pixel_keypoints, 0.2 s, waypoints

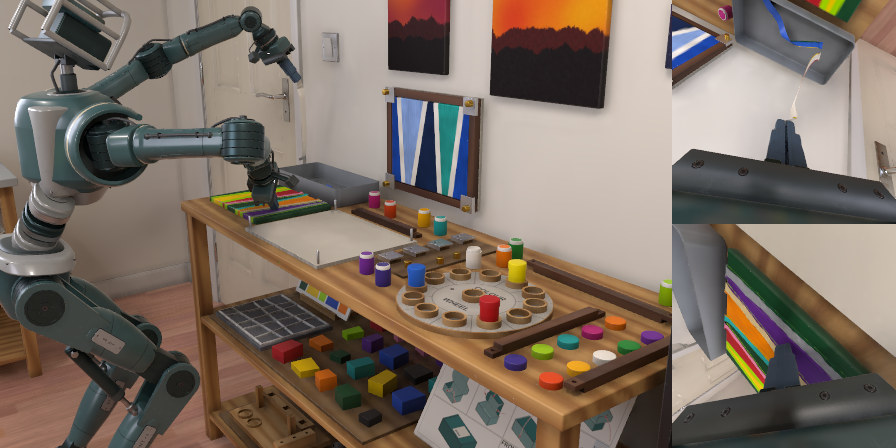R -165 -51 1930, 15 55 82, -13 84 -53, 0. L -118 -428 2114, 58 70 42, -60 1 80, 1. Base. Camera 541, -3 -96 -29

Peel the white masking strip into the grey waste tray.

R427433502439467503437480500 L435235502458285500461284503 B500500500
